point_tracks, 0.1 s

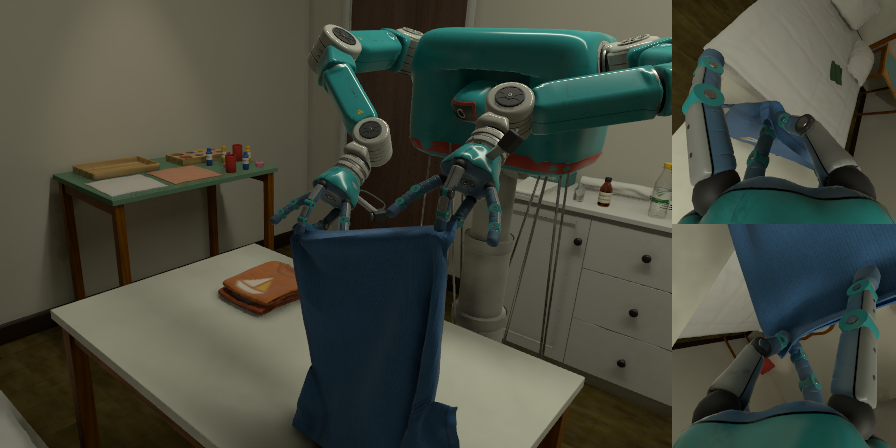R -50 12 907, -55 75 -36, -37 -60 -71, 0, tips 0 0 123, 83 0 119, 0 12 127, -75 0 122. L 137 0 709, -55 75 -36, -38 -61 -69, 0, tips 0 -5 121, 76 0 122, 0 -12 127, -76 0 122. Base. Camera 655, 3 -94 -33
0: (344.0, 178.4, 0.950)
1: (307.5, 233.4, 0.914)
2: (302.7, 226.3, 0.900)
3: (0.000, 0.000, 0.123)
4: (0.083, 0.000, 0.119)
5: (0.000, 0.012, 0.127)
6: (-0.075, 0.000, 0.122)
10: (479.6, 158.5, 0.752)
11: (436.9, 218.6, 0.702)
12: (440.7, 227.8, 0.716)
13: (0.000, -0.005, 0.121)
14: (0.076, 0.000, 0.122)
15: (0.000, -0.012, 0.127)
16: (-0.076, 0.000, 0.122)
base: (0.000, 0.000, 0.000)

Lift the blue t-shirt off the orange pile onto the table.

0: (347.4, 179.4, 0.946)
1: (311.5, 235.0, 0.910)
2: (306.6, 227.9, 0.896)
3: (0.000, 0.021, 0.108)
4: (0.085, 0.000, 0.117)
5: (0.000, -0.025, 0.099)
10: (484.9, 159.2, 0.749)
11: (442.1, 219.9, 0.699)
12: (445.8, 229.1, 0.713)
13: (0.000, -0.023, 0.106)
14: (0.076, 0.000, 0.121)
15: (0.000, 0.029, 0.094)
base: (0.000, 0.000, 0.001)
